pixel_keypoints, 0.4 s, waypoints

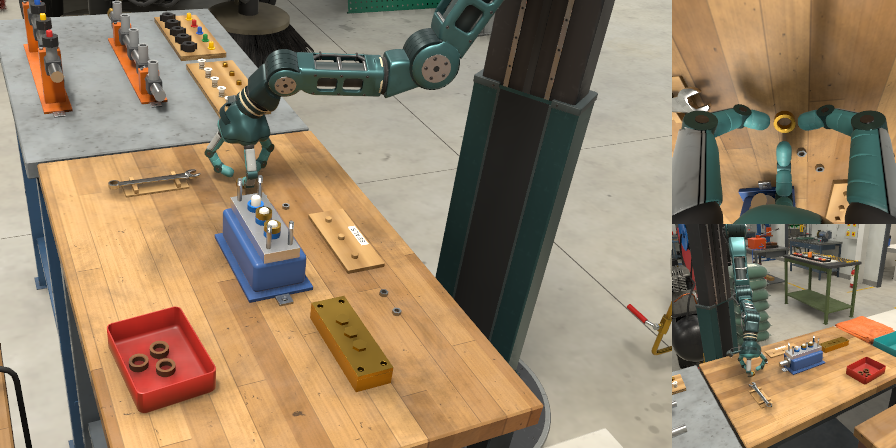R -181 -88 1537, -9 83 55, 98 18 -11, 36, tips 0 -26 137, 23 13 136, -23 13 136. Base. Camera 807, 9 -83 -55

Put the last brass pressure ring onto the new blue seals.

R408360506t500500500i500501500m501500500 B500500500
